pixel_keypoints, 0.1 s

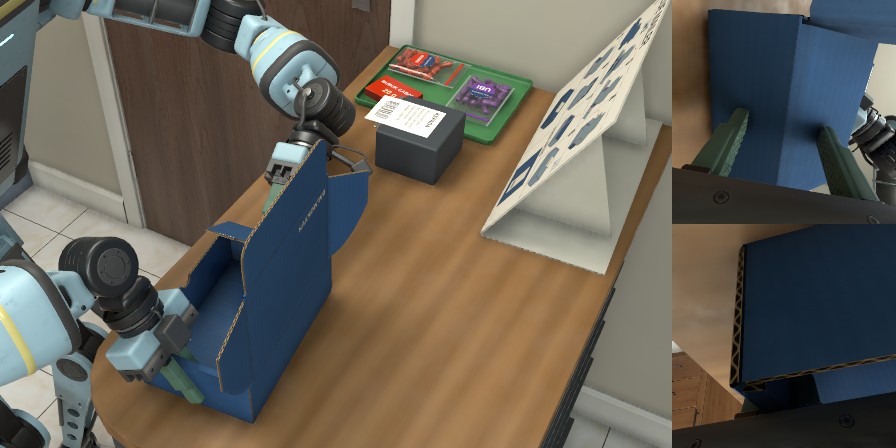R -175 207 1095, 47 76 45, 40 -64 66, 9. L -85 19 1217, -33 90 -28, -29 -38 -88, 62. Base. Camera 923, 0 -73 -68

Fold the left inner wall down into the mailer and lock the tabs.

R308646504357757505367736503 L458406485424518500446535498 B500500500
